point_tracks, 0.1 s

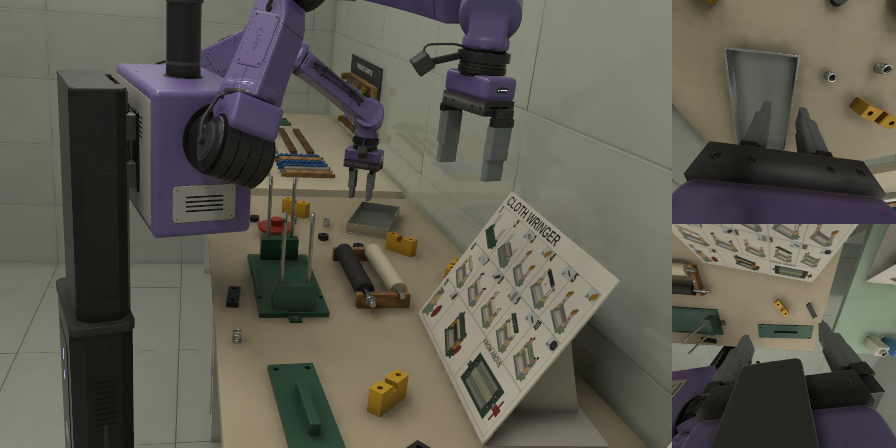R 184 -86 979, -8 94 32, 44 32 -84, 94. L 65 -79 1860, -9 95 31, -95 -17 26, 36. Base. Camera 605, 8 -94 -32
0: (480.1, 74.2, 0.940)
1: (444.1, 151.6, 1.027)
2: (493.0, 172.1, 0.931)
10: (363.9, 148.9, 1.823)
11: (349.3, 191.5, 1.867)
12: (369.6, 195.0, 1.853)
base: (0.000, 0.000, 0.000)

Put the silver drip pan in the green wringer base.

0: (480.1, 74.1, 0.940)
1: (444.1, 151.6, 1.027)
2: (493.0, 172.0, 0.931)
10: (360.2, 154.9, 1.860)
11: (345.9, 196.7, 1.904)
12: (366.1, 199.8, 1.893)
